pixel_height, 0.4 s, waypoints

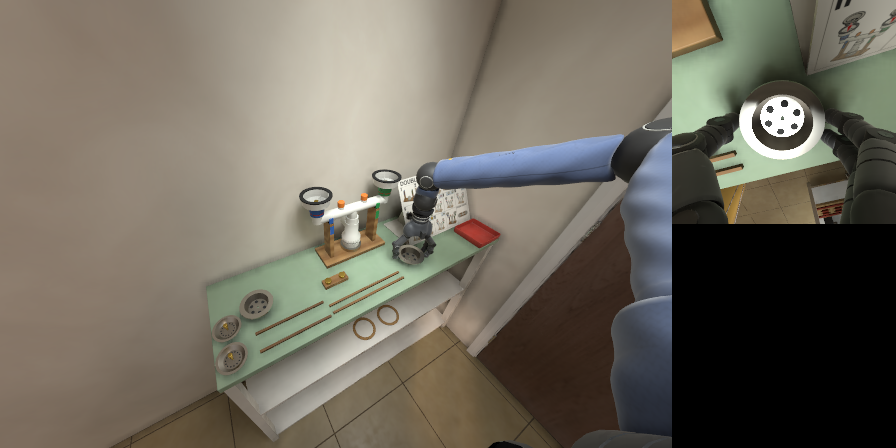R 315 684 668, 2 100 0, 99 -2 15, 108, tips 0 -69 177, 15 62 178, -15 62 178. Base. Head -8 38. Camera 717, 0 62 78, 100 0 0

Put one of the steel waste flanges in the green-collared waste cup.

R410251037500501501483t500511500i500493500m500492500 B500500500 E501500
